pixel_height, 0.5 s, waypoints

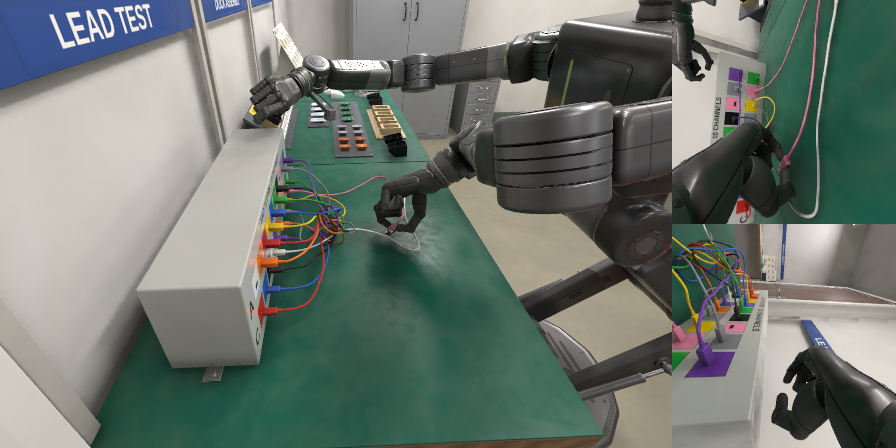R -190 248 766, -81 47 -34, 17 -38 -91, 6, tips 17 32 106, 18 62 108, 6 43 74, -10 40 66, -21 39 59. L 103 412 575, -33 82 -46, 81 0 -58, 4, tips 17 -33 106, 18 -60 108, 7 -45 63, -10 -43 56, -22 -42 52. Base. Camera 431, -1 56 83, 100 2 0

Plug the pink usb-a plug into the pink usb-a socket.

R251122184500500500499t500499500i500500500m500500500r500500500l500500500 L391243019499492501496t500497498i500504498m500500500r500500500l500500500 B500500500
